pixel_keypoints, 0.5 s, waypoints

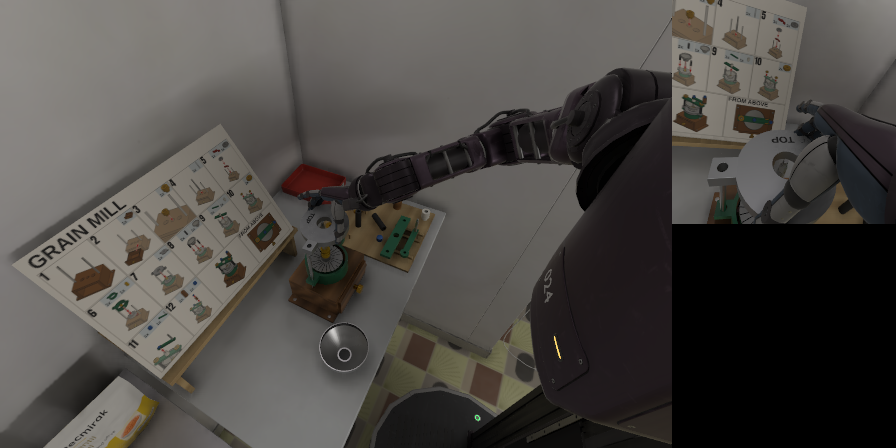R -31 1 679, -36 75 55, -59 -64 49, 81, tips 6 -11 102, 22 116 86, 2 92 107, -13 94 101, -18 32 46. Base. Camera 742, -4 -67 -74

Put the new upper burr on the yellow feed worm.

R507427507497521502471478500t498533502i500500500m502483502r503482504l500500500 B499500500
